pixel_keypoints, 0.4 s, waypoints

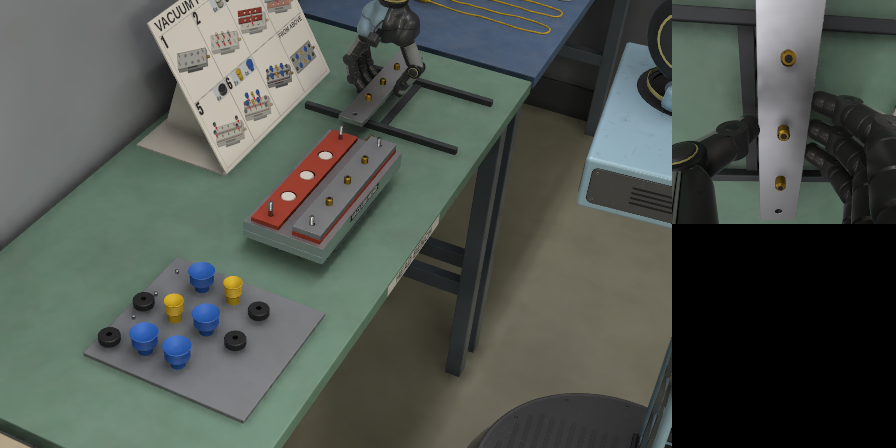R 93 -282 2151, -8 77 63, -89 -33 30, 45, tips 0 -36 176, 30 33 178, 0 33 178, -30 33 178. Base. Camera 1144, 5 -78 -62

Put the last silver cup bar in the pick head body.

R552160472558248475534238473t500514496i500492498m500492498r500492498 B499500500
